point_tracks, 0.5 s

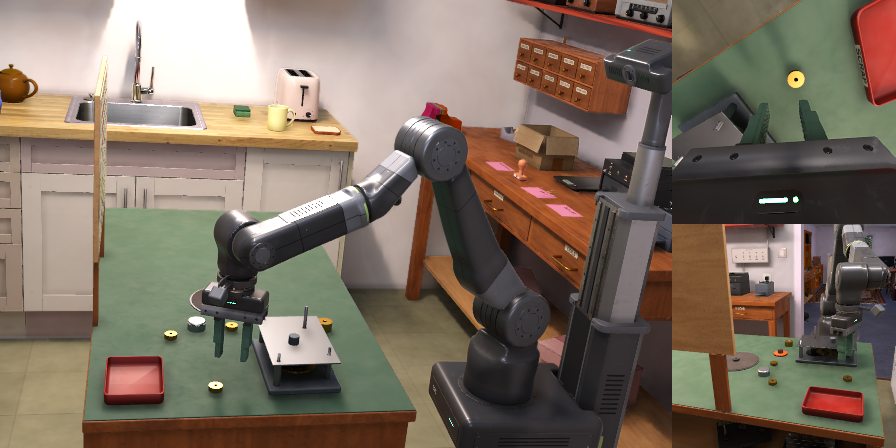R -187 230 1531, -10 94 32, -98 -15 13, 36. Base. Camera 798, 10 -94 -32
0: (235.2, 289.5, 1.493)
1: (245.9, 353.4, 1.528)
2: (215.7, 348.1, 1.535)
base: (0.000, 0.000, 0.000)

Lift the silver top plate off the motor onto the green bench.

0: (273.4, 265.8, 1.524)
1: (275.7, 332.9, 1.540)
2: (261.4, 319.9, 1.584)
